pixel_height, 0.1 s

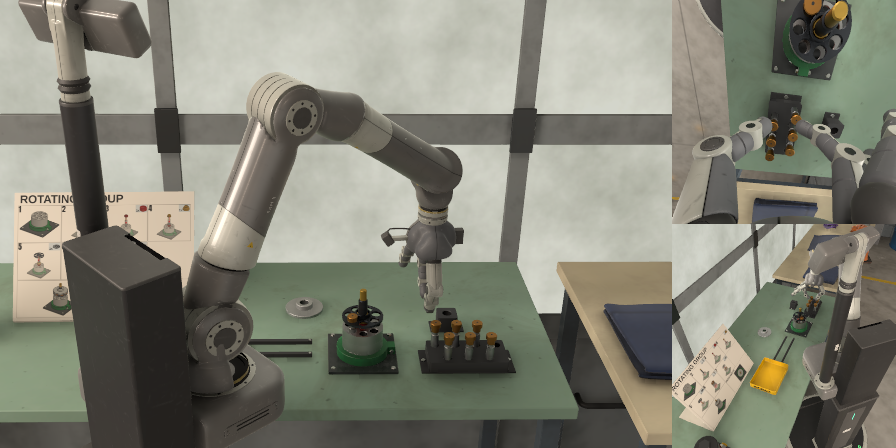R 196 914 1547, -1 100 0, -10 0 100, 32, tips 0 -29 176, 30 125 157, 0 26 178, -30 122 159. Camera 1088, 0 44 90, 100 -1 0

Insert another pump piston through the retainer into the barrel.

R451302158501516499499t500500500i500500500m500500500r500504496
